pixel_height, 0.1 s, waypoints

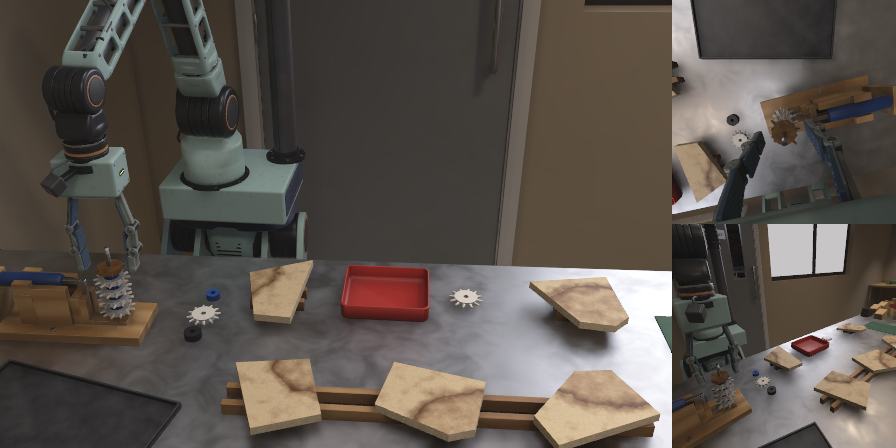R -380 605 1003, 0 100 -1, -100 0 8, 69. Camera 743, -1 48 88, 100 2 0

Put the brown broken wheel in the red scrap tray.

R106257138500500501495
